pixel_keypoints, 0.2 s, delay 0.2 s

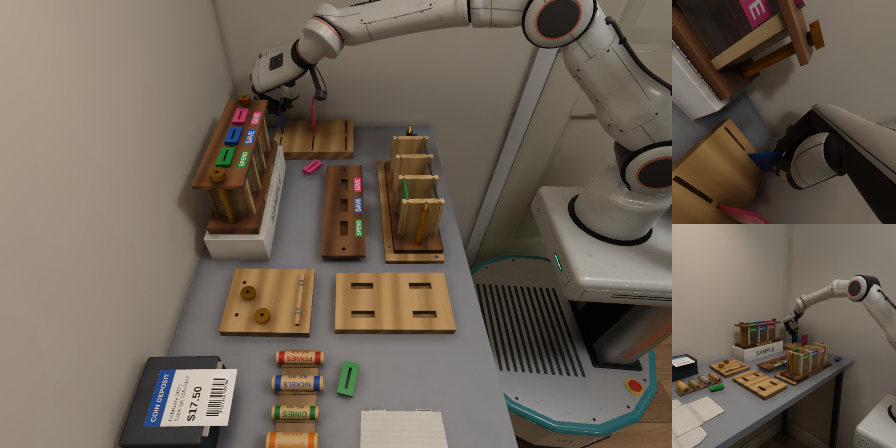R -154 -320 1010, -1 22 98, -100 -1 -1, 0, tips 22 55 176, 33 75 177, 9 75 177, -14 57 90, -30 55 82. Base. Camera 620, -3 -68 -73

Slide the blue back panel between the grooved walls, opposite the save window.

R435271481446312483438312483t502521492i497488496m499490496r500500494l501501495 B500500500
